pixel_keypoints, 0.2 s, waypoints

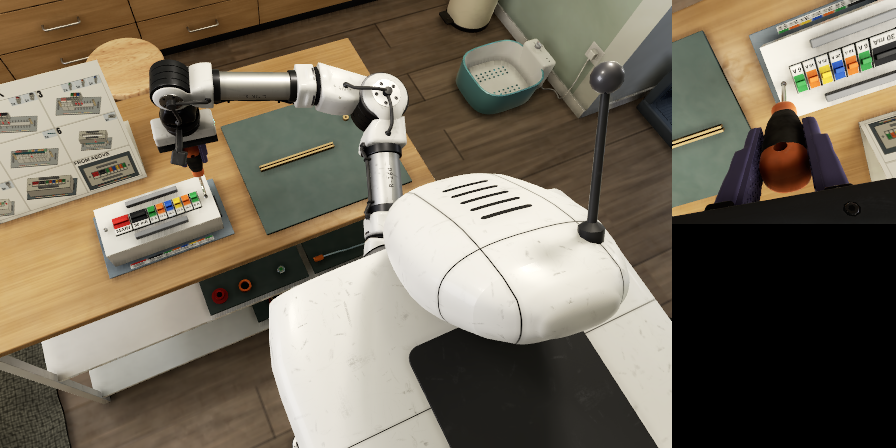R -294 -136 1022, -9 42 90, -95 24 -21, 31. Base. Camera 1118, 8 -44 -89

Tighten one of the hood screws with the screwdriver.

R345349501366405496347398507 B500500500
